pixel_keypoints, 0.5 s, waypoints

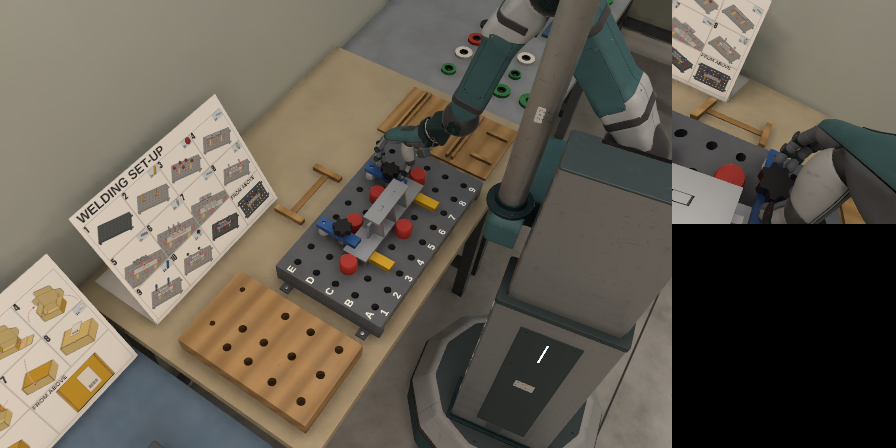R 129 -131 1493, -18 71 68, -68 -59 43, 47, tips 13 16 124, 25 77 125, 6 79 125. Base. Camera 2050, 0 -60 -80

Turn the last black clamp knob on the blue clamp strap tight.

R564353496567427500542403500t502498500i499501500m500499500 B500500500
